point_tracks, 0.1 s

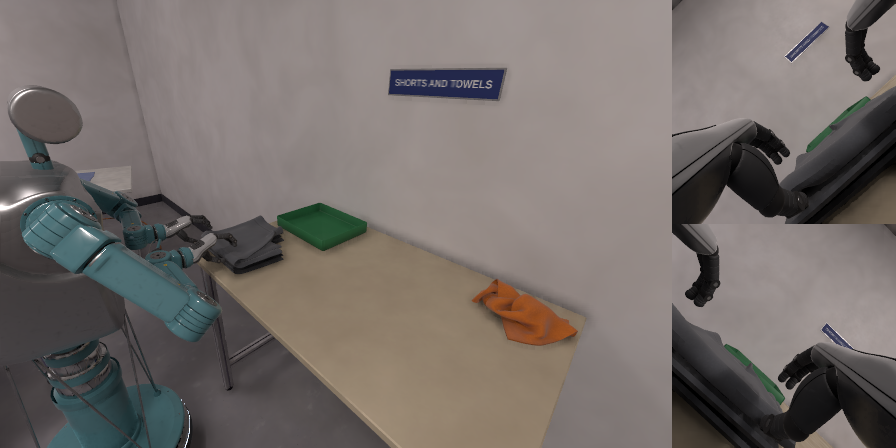R -379 95 1056, 49 37 79, 46 -88 12, 49, tips 15 15 124, 21 79 125, 4 79 125. L -513 38 1177, 54 40 74, -51 86 -8, 52, tips 15 -13 124, 22 -81 126, 4 -80 125. Base. Camera 1438, 2 -91 -42
0: (196.7, 239.1, 0.961)
1: (221.1, 259.3, 1.051)
2: (231.1, 241.6, 1.060)
3: (0.015, 0.015, 0.124)
4: (0.021, 0.079, 0.125)
5: (0.004, 0.079, 0.125)
10: (173.6, 220.4, 1.088)
11: (197.5, 240.9, 1.173)
12: (207.7, 224.9, 1.180)
13: (0.015, -0.013, 0.124)
14: (0.022, -0.081, 0.126)
15: (0.004, -0.080, 0.125)
base: (0.000, 0.000, 0.000)

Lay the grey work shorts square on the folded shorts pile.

0: (193.1, 239.0, 0.953)
1: (216.5, 261.5, 1.041)
2: (228.8, 240.8, 1.053)
3: (0.015, 0.006, 0.124)
4: (0.021, 0.087, 0.125)
5: (0.004, 0.087, 0.125)
10: (170.1, 220.0, 1.079)
11: (193.2, 242.4, 1.163)
12: (205.4, 223.9, 1.171)
13: (0.015, -0.005, 0.124)
14: (0.022, -0.088, 0.126)
15: (0.004, -0.089, 0.125)
